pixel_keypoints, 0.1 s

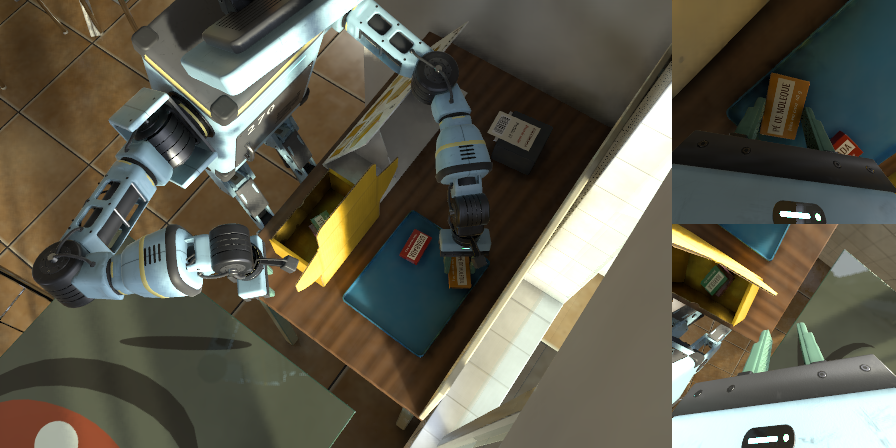R -138 117 1204, 19 36 91, 13 91 -38, 36. L 301 106 1450, 5 65 76, -100 1 6, 51. Base. Camera 2269, -6 -38 -92

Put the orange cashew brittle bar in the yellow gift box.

R412559500 L628517500608563500635563500 B500500500
